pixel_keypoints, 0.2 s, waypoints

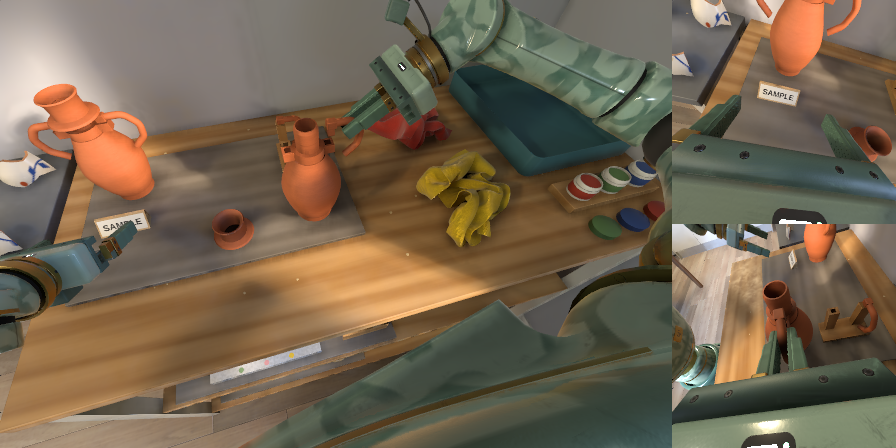R 21 -155 451, -79 52 34, -29 -80 53, 11. L -384 23 441, -23 -35 91, 96 -24 16, 110. Base. Camera 489, 0 -55 -84

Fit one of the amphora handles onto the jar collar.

R578276503514360509510349497 L195582500 B500500500
